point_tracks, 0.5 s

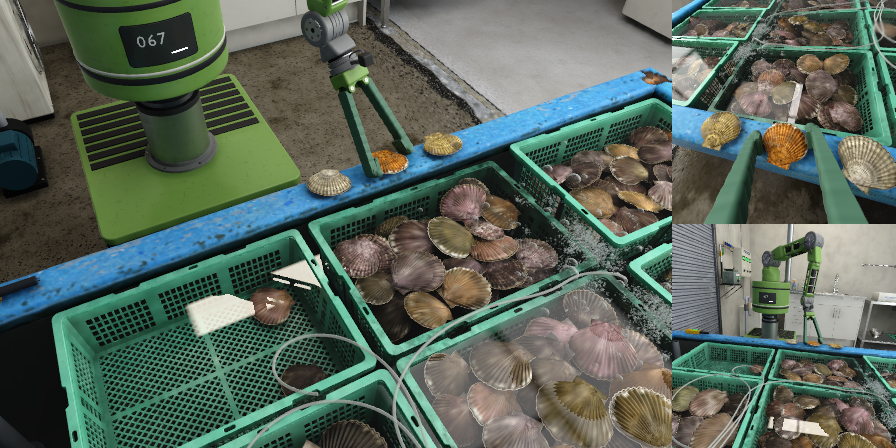R 120 -147 1206, 45 85 29, -69 53 -49, 88. Camera 1222, 0 -68 -73
0: (365.0, 109.8, 1.171)
1: (402.8, 146.9, 1.232)
2: (372.4, 169.4, 1.179)

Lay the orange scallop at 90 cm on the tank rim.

0: (364.9, 109.8, 1.171)
1: (406.8, 143.9, 1.240)
2: (368.0, 172.7, 1.171)
